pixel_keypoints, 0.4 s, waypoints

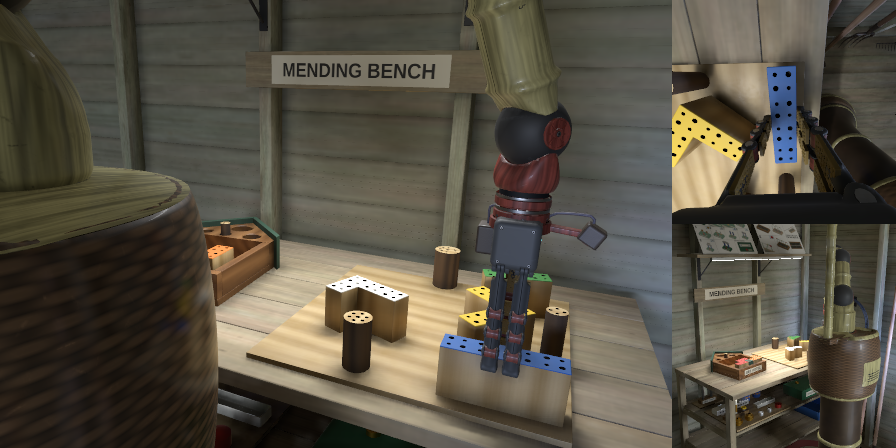R 215 161 632, -4 97 25, -39 22 -89, 38. Base. Camera 1240, 3 -97 -26

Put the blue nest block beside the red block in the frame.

R680431463670564459666582471 B500500500
